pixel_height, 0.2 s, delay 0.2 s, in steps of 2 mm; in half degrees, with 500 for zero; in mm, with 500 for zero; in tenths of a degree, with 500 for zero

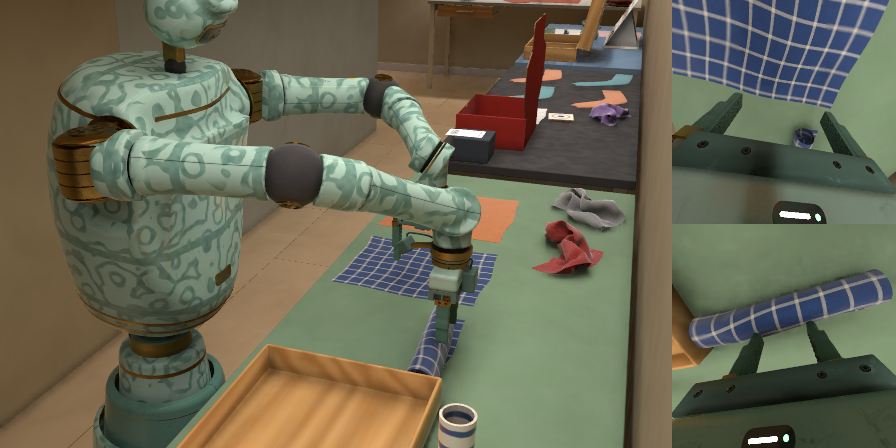R 187 654 1144, 0 100 0, 34 0 94, 61. L 177 630 1370, 0 100 0, 93 0 -37, 110. Base. Camera 1512, 0 38 93, 100 0 0

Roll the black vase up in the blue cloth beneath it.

R447326428500500500501 L426257441500500500500 B500500500
